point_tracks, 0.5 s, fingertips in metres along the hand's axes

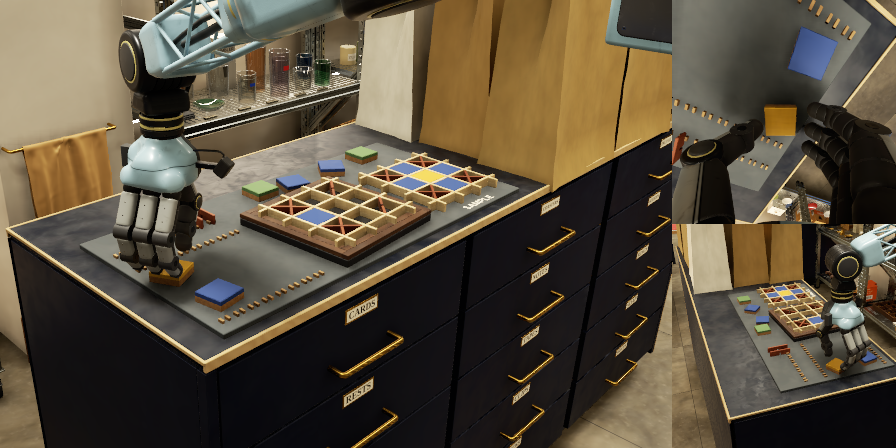R -244 36 1122, -3 92 40, -31 37 -88, 56, tips 0 -41 176, 30 38 178, 0 39 178, -30 38 178. Base. Camera 574, 2 -91 -42
0: (163.8, 170.3, 1.074)
1: (181.3, 237.5, 1.155)
2: (155.2, 258.2, 1.089)
3 thumb: (0.000, -0.041, 0.176)
4 index: (0.030, 0.038, 0.178)
5 middle: (0.000, 0.039, 0.178)
6 ring: (-0.030, 0.038, 0.178)
base: (0.000, 0.000, 0.000)

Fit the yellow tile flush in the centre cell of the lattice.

0: (165.4, 177.3, 1.084)
1: (182.1, 243.4, 1.166)
2: (157.4, 264.5, 1.098)
3 thumb: (0.000, -0.040, 0.176)
4 index: (0.030, 0.039, 0.178)
